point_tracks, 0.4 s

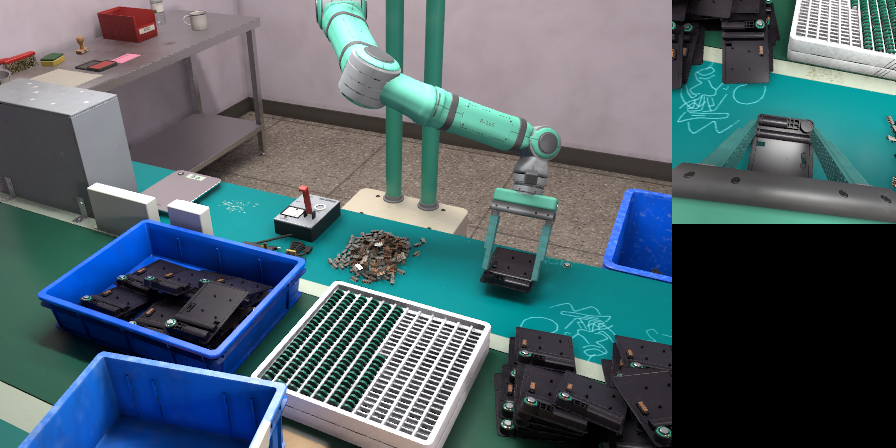R 372 97 1392, -21 98 3, -89 -20 40, 93. Camera 867, -4 -86 -51
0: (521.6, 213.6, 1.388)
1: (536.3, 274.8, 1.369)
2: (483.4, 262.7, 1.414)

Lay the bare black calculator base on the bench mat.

0: (519.8, 225.8, 1.404)
1: (532.2, 285.9, 1.387)
2: (484.5, 274.8, 1.428)
